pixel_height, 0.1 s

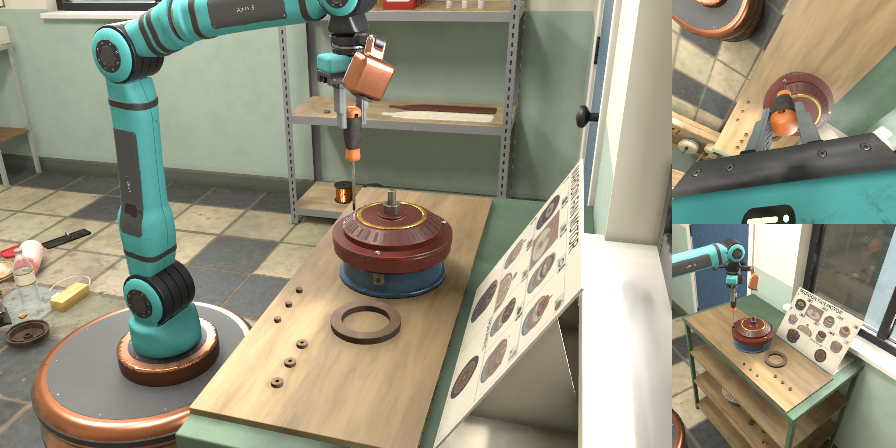R 16 331 1186, -1 100 0, 87 1 49, 31. Base. Camera 620, -1 41 91, 100 4 0

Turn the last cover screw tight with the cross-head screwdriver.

R350118290500434500469 B500500500
